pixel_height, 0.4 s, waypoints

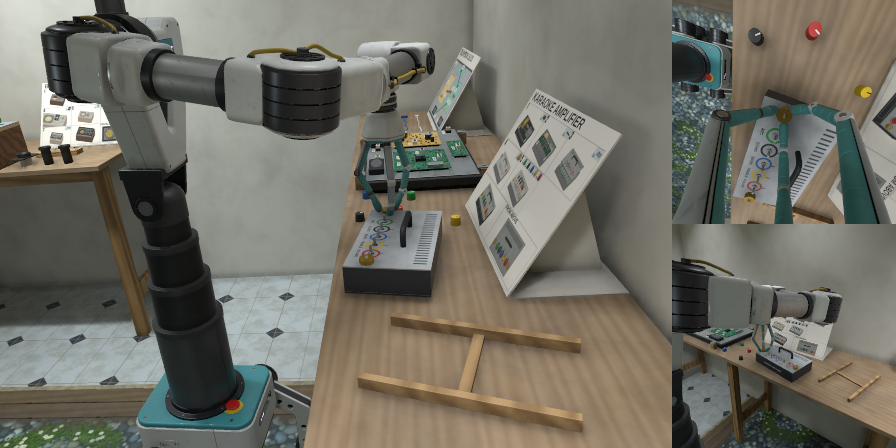R 72 400 1029, 0 100 0, 91 0 -40, 24, tips 0 -18 200, 16 9 199, -16 9 200. Base. Camera 471, -3 38 92, 100 9 0

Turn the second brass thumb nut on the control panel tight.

R387207068500513500495t500501500i498499500m502499499 B500500500
